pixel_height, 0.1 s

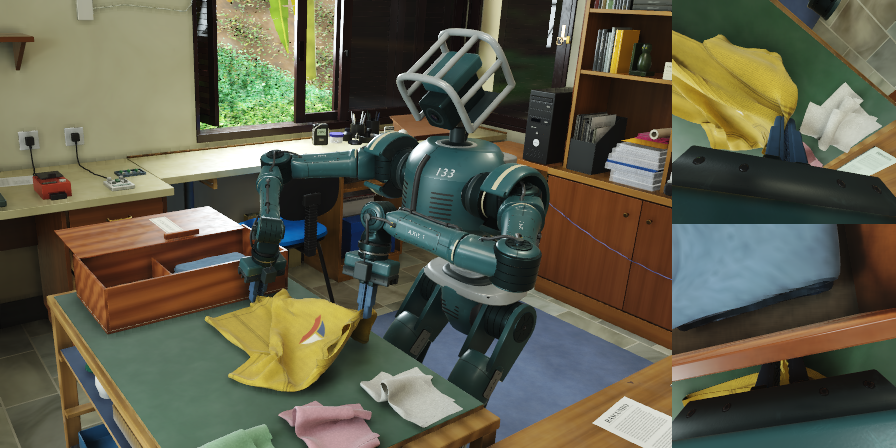R -181 738 1577, -19 95 25, 82 1 57, 11. L 82 633 1289, -10 98 -14, 82 0 -57, 3. Base. Camera 764, 1 32 95, 100 -3 0

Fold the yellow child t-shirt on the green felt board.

R256295027500500500519 L364311131500500499499
